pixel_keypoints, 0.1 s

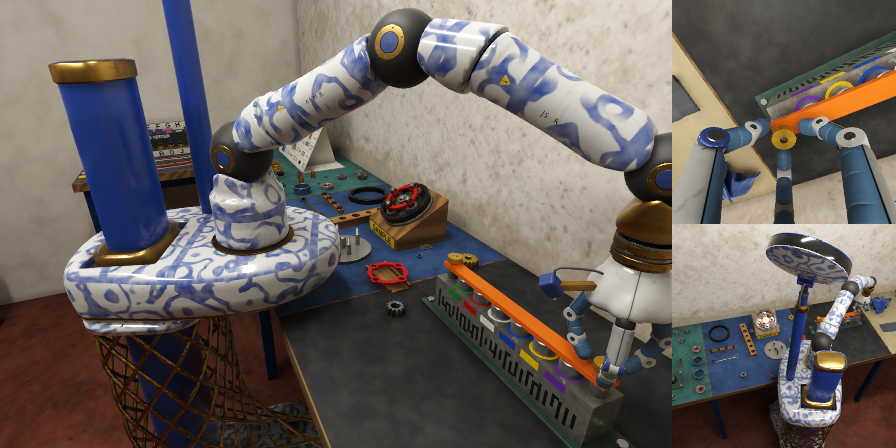R 340 175 500, 3 91 42, 56 -36 74, 38, tips 0 -27 147, 23 13 146, -23 14 147. Base. Camera 509, -4 -91 -41

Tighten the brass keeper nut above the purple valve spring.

R794584499780729494757684504t500500500i500500500m501500499 B500500500
